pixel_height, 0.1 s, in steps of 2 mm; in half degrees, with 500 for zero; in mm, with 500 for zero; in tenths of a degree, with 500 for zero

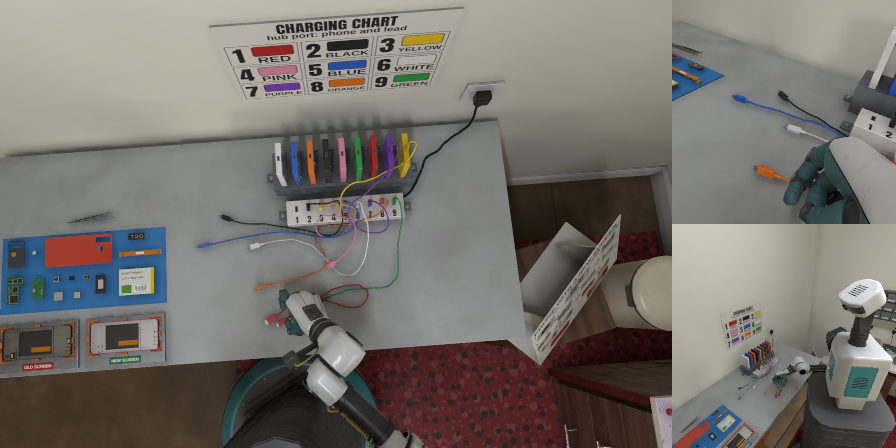R -132 1205 -8, -47 87 -12, -30 -3 95, 10, tips 18 29 107, 18 65 108, 7 43 74, -10 40 66, -21 39 60. Base. Camera 2091, -1 99 17, 100 1 0

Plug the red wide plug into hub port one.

R280315431500500500501t500500500m500500500r500500500l500500500 B500500500
